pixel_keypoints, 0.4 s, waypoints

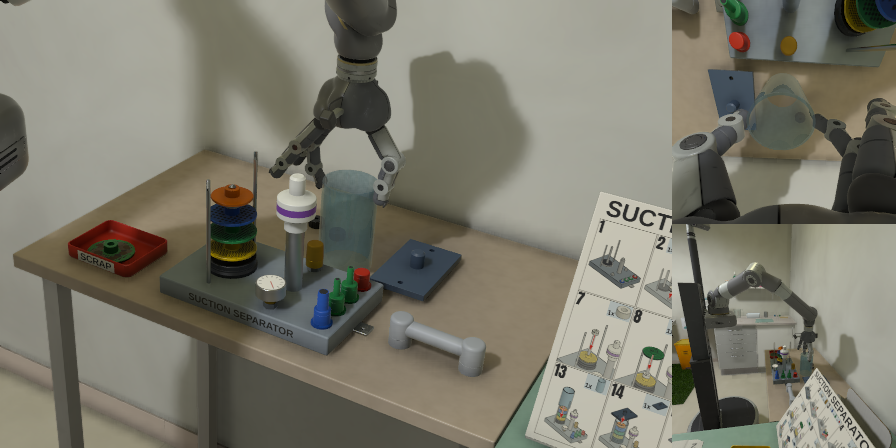R 19 -64 1484, -6 88 47, -88 -27 40, 82, tips 0 -57 176, 30 112 167, 0 48 178, -30 112 167. Base. Camera 782, 6 -88 -47

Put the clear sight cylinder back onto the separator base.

R516326499536445501487423497t500511499i500492505m500485498r500492505 B500500500
